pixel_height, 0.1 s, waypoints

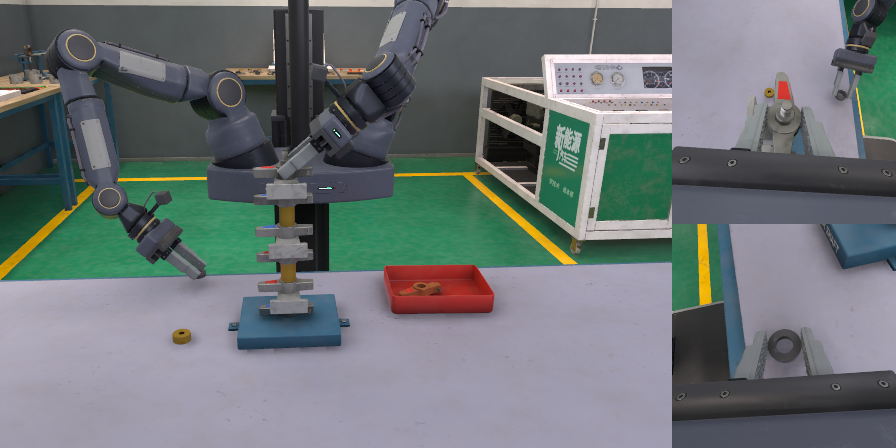R -293 509 1158, 76 65 -6, -9 1 -100, 35. L -83 245 983, -76 64 -6, -8 0 100, 34. Base. Camera 548, 0 33 94, 100 0 0

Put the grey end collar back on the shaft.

R199237119499499499490 L288166304500498500528 B500499500
